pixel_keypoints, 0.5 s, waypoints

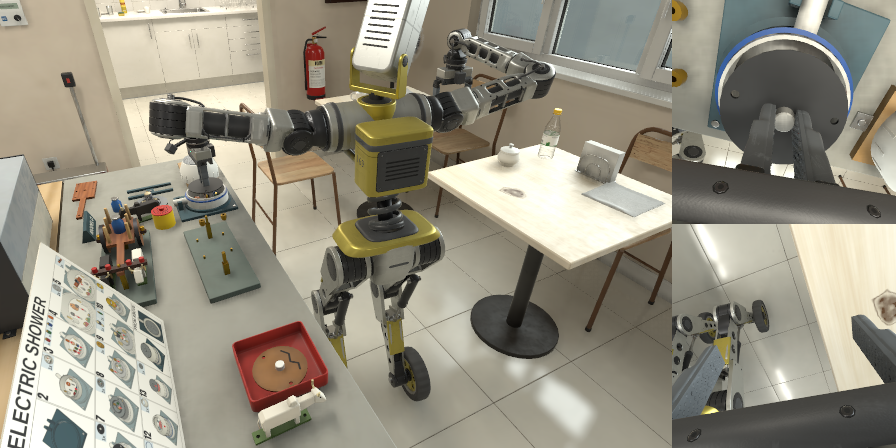R 400 -422 1491, 1 84 54, 94 -19 29, 110. L -416 -137 1347, 1 84 54, -51 -46 73, 16. Base. Camera 697, -1 -84 -54

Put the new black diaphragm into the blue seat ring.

R617266500 L362386503368437499370440508
